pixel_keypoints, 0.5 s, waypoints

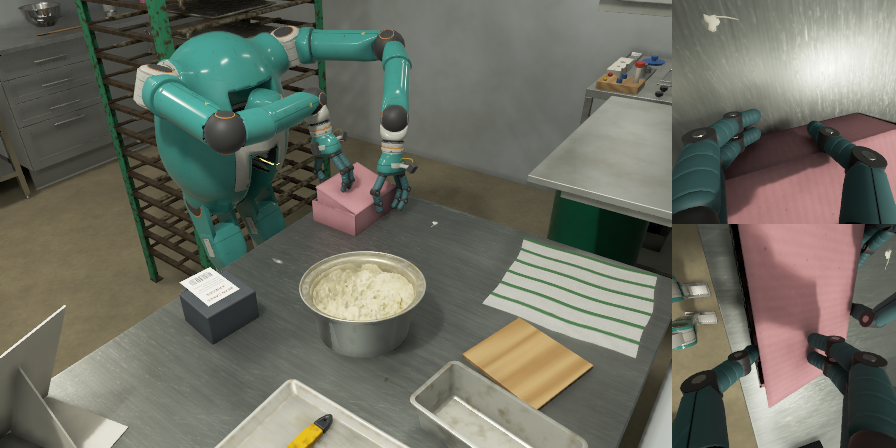R 0 -106 1496, 26 91 34, 73 5 -68, 52, tips 0 -36 146, 12 34 146, -12 34 147. L 144 -50 1495, -4 96 29, -76 16 -63, 51, tips 0 35 145, 12 -33 147, -12 -34 146. Base. Camera 790, -4 -85 -53

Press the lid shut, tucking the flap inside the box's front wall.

R488379500492441497507442504t500507499i500497500m500496500 L554406500543474502559468498t500500500i500500500m500500500 B500500500
